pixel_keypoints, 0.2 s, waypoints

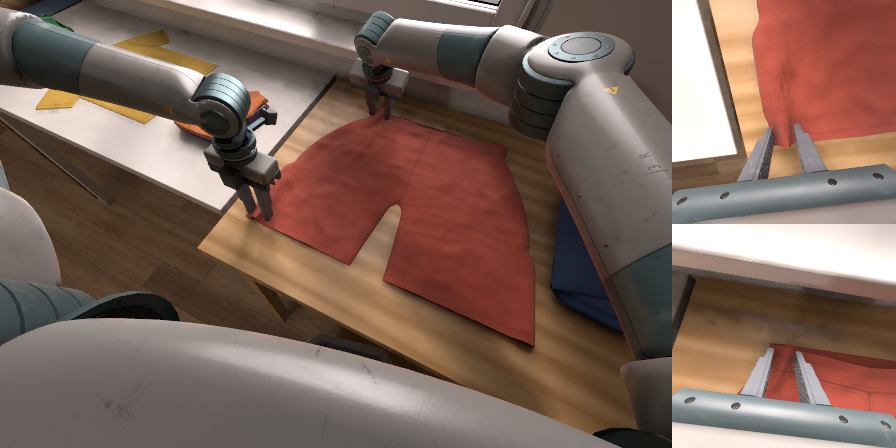R 125 -317 792, 18 15 97, 90 38 -22, 35. L -172 -30 626, -2 55 84, 90 37 -23, 35. Base. Camera 538, 0 -51 -86

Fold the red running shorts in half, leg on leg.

R543293502537330501552337503 L412425503433486504415475501 B500500500
